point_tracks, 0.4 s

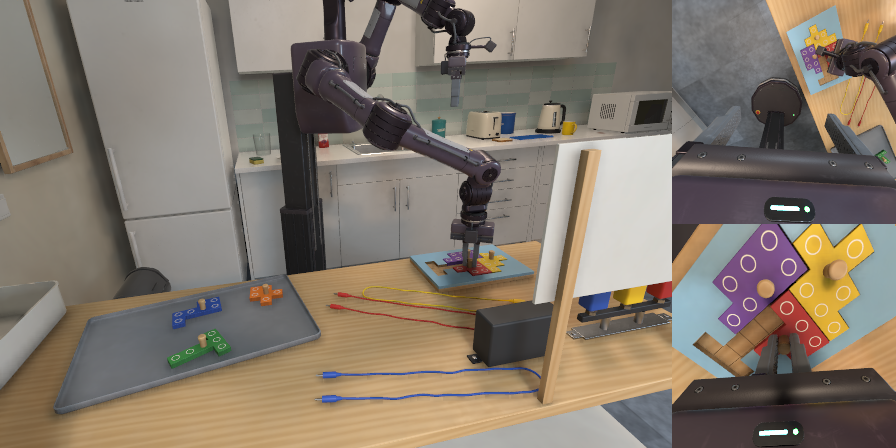R 387 109 1075, 5 94 35, 92 9 -39, 15. L 356 -367 1113, 5 94 35, -31 35 -88, 110. Base. Camera 538, -5 -94 -35
0: (471.9, 221.8, 1.033)
1: (462.5, 259.9, 1.082)
2: (475.2, 261.5, 1.069)
10: (456.8, 56.5, 1.071)
11: (453.5, 101.6, 1.055)
12: (454.7, 99.2, 1.170)
base: (0.000, 0.000, 0.000)

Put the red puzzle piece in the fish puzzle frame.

0: (472.1, 222.1, 1.034)
1: (459.0, 259.8, 1.086)
2: (479.3, 262.4, 1.065)
10: (456.7, 56.5, 1.071)
11: (453.5, 101.6, 1.055)
12: (454.7, 99.1, 1.170)
